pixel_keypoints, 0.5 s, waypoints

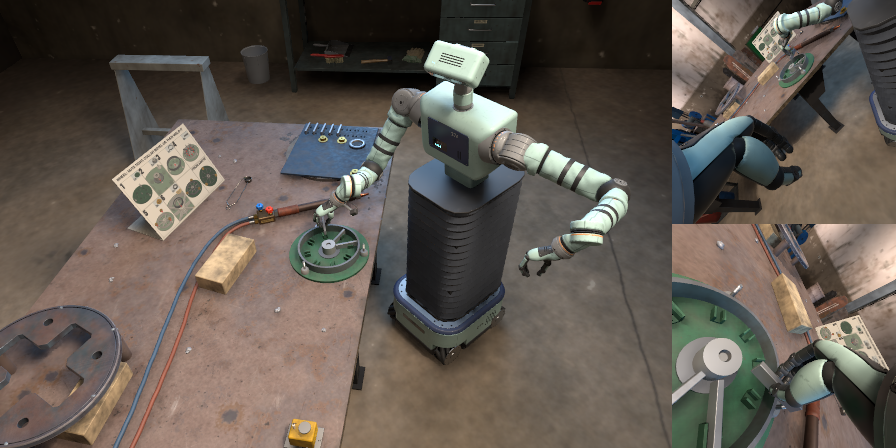R -44 0 1908, -1 62 78, -98 13 -12, 3, tips 13 32 104, 18 48 105, 4 48 104. L 565 138 1466, 7 74 67, 98 9 -20, 19, tips 13 -24 104, 18 -56 106, 3 -55 105. Base. Camera 1361, -7 -74 -67

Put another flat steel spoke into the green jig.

R488472504489503503486503504t501515494i499491496m500494497 L703524501703571500686568501t500501500i500500500m501500500 B500500500
